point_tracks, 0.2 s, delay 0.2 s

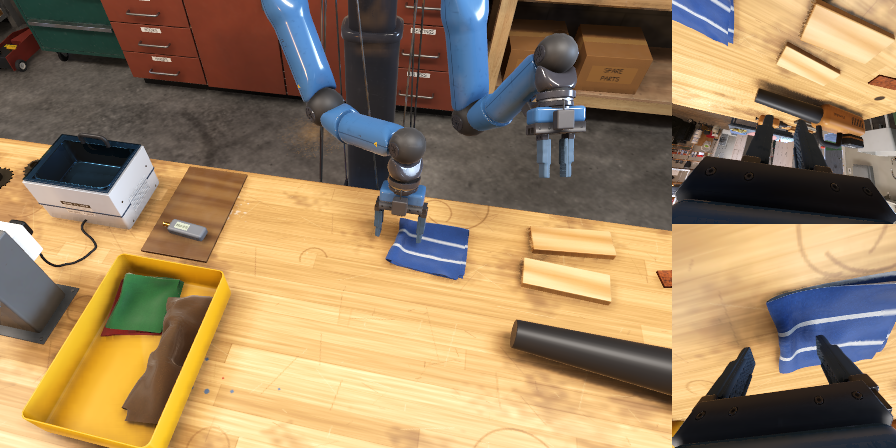R 146 20 1110, 0 81 59, 96 16 -21, 85. L 429 -103 937, 4 99 11, 100 -4 -2, 30. Camera 1799, -4 -62 -78
0: (402.2, 187.6, 1.039)
1: (375.7, 227.9, 1.121)
2: (420.3, 235.2, 1.099)
10: (554.4, 108.2, 0.924)
11: (566.7, 170.0, 0.936)
12: (540.9, 171.0, 0.937)

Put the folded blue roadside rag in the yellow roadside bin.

0: (403.7, 187.9, 1.037)
1: (377.0, 228.2, 1.119)
2: (421.7, 235.5, 1.097)
10: (554.4, 108.2, 0.924)
11: (566.6, 170.1, 0.936)
12: (540.8, 171.1, 0.937)
